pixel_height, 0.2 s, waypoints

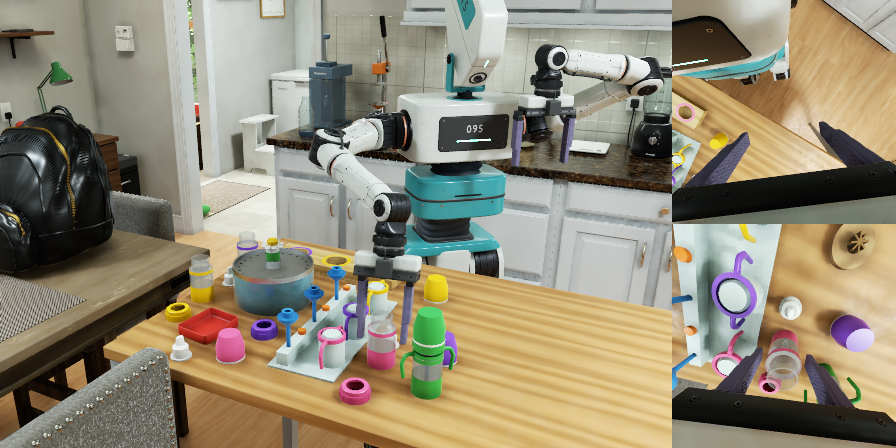R 94 648 1151, -7 97 -25, 96 0 -29, 78. L 531 399 1624, 0 100 0, 97 0 23, 128. Base. Camera 715, 0 33 94, 100 0 0

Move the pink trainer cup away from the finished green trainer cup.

R381335065500500500471 L539159316 B500500500
